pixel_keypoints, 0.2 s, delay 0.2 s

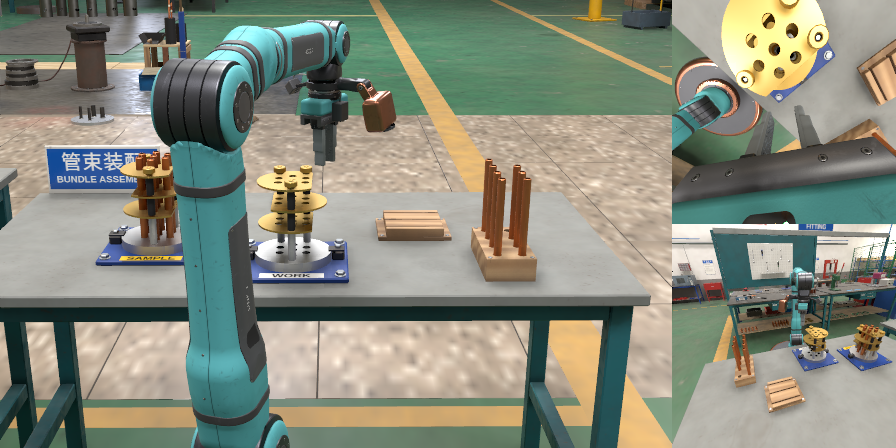R -22 -132 1759, 0 95 31, 47 -27 84, 30. Base. Camera 680, 0 -95 -32

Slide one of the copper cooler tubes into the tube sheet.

R547302512541395512552387512 B500500500
